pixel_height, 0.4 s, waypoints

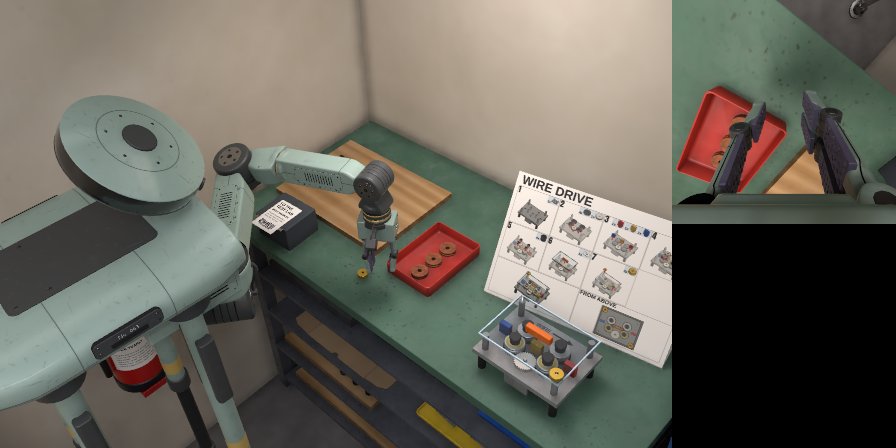R -22 1237 1248, 0 100 0, -97 0 25, 40. Camera 1335, -7 66 75, 99 10 0

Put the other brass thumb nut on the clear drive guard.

R362261055500477500500
